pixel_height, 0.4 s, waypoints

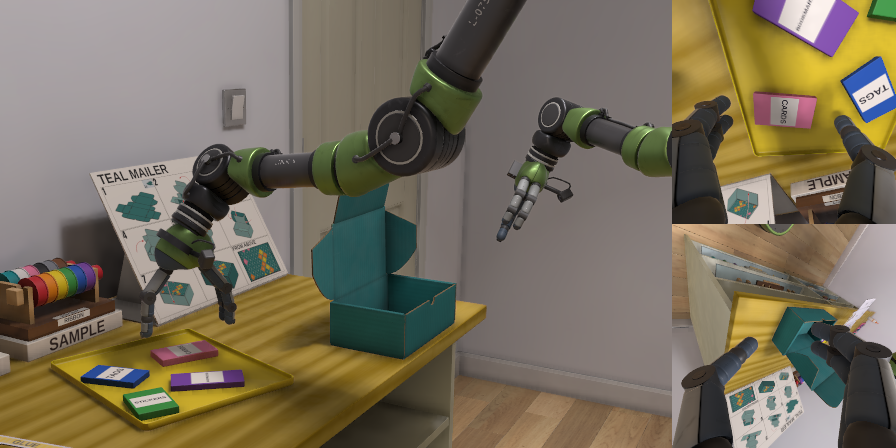R 331 322 1579, -47 73 -50, 7 -53 -84, 59, tips 0 -39 146, 12 38 147, -12 38 147. L -229 409 1257, 2 100 1, -86 2 -52, 115, tips 0 67 146, 12 -66 147, -12 -66 147. Base. Camera 478, 0 20 98, 100 -1 0

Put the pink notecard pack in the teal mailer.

R507226156500500500501t500500500i500500500m500500500 L182338036502497496495t500497500i500503500m500503500 B500500500
